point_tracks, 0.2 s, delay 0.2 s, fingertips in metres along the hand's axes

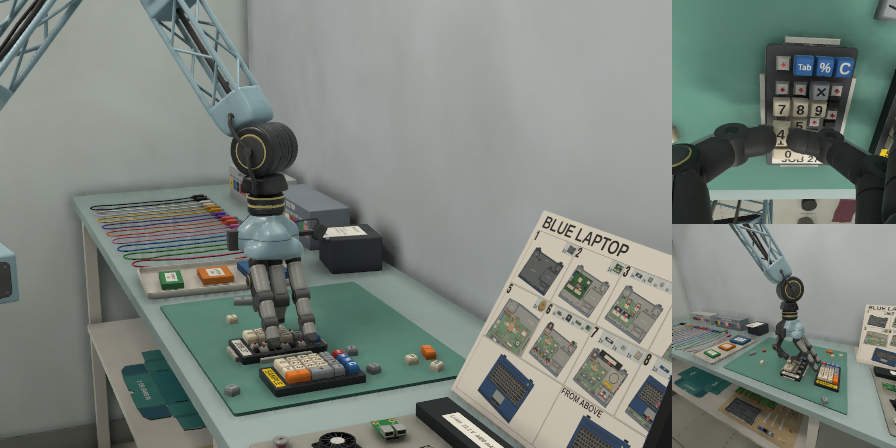R -108 154 1531, 1 98 19, 37 17 -91, 8, tips 0 -19 159, 30 111 168, 0 12 160, -30 114 166. Camera 561, -1 -97 -24
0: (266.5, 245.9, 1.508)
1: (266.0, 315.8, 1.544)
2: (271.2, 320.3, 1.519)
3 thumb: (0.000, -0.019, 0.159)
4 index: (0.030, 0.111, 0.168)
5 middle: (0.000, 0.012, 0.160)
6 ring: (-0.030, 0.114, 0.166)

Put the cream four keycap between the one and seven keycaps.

0: (266.7, 252.7, 1.511)
1: (266.8, 323.0, 1.543)
2: (270.6, 326.3, 1.524)
3 thumb: (0.000, -0.017, 0.157)
4 index: (0.030, 0.117, 0.163)
5 middle: (0.000, 0.009, 0.158)
